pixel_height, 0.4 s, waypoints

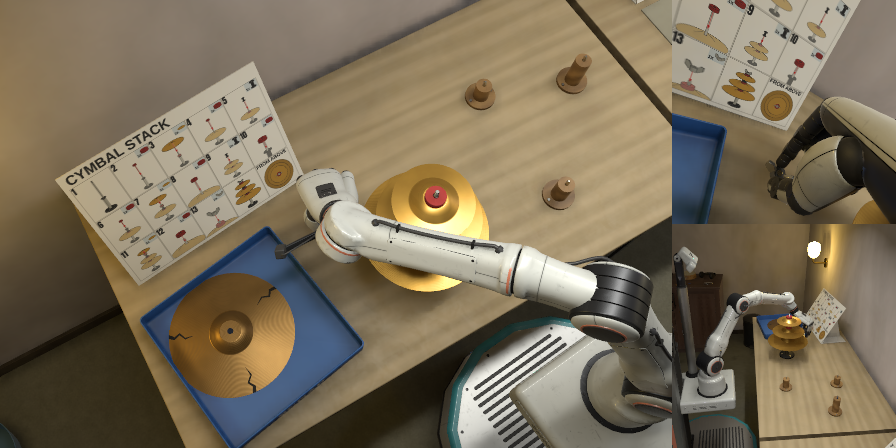R -38 1276 494, 0 100 0, -27 0 96, 5, tips 21 48 176, 22 85 178, 9 63 90, -14 59 80, -31 59 73. Camera 1335, 0 94 35, 100 0 0

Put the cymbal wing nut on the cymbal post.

R332209145500482500495t500504499i500495498m500500503r500502501l501499502
